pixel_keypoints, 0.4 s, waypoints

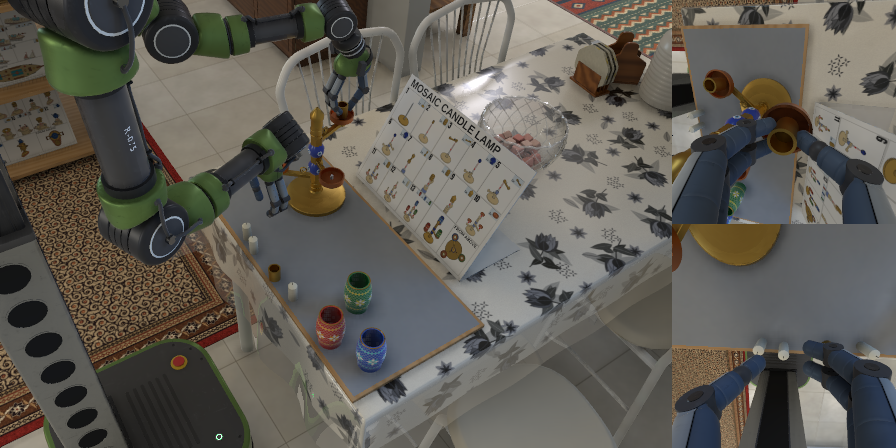R -151 -48 1394, -3 69 72, 66 56 -51, 37, tips 0 -27 145, 12 27 146, -12 26 147. L 17 -279 1509, -19 74 64, 84 -21 49, 18, tips 0 19 145, 12 -16 146, -12 -16 146. Base. Camera 1892, 3 -69 -72

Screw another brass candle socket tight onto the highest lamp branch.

R428403500424456499437475501t500500500i500501500m500500500 L515252501512319502499326495t500504500i500496500m500496500 B500500500
